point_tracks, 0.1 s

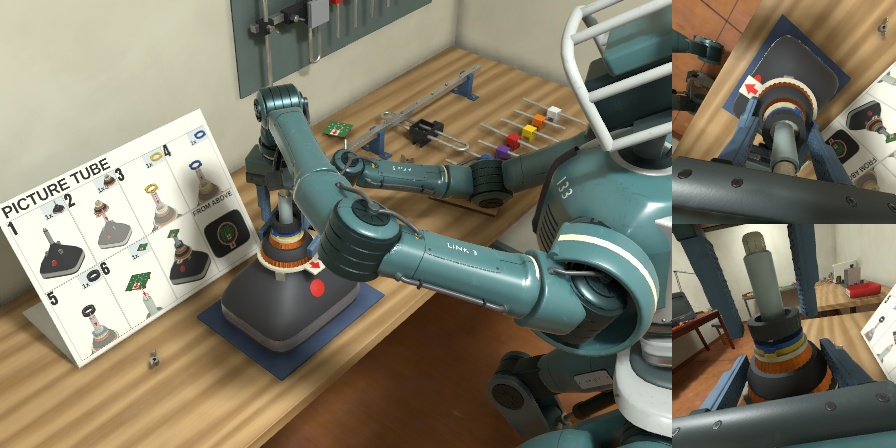R -81 28 1299, -46 62 -63, -89 -29 36, 85. L -83 -13 1264, 1 78 63, -96 -18 24, 60. Base. Camera 1759, -1 -78 -63
0: (320.9, 197.1, 1.375)
1: (314.3, 248.5, 1.280)
2: (261.4, 230.2, 1.318)
10: (281.3, 155.0, 1.189)
11: (262.8, 211.1, 1.274)
12: (307.8, 219.6, 1.255)
base: (0.000, 0.000, 0.000)

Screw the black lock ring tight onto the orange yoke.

0: (320.5, 198.7, 1.377)
1: (313.1, 250.4, 1.284)
2: (261.8, 232.6, 1.321)
10: (281.1, 155.0, 1.190)
11: (262.6, 211.1, 1.275)
12: (307.7, 219.5, 1.256)
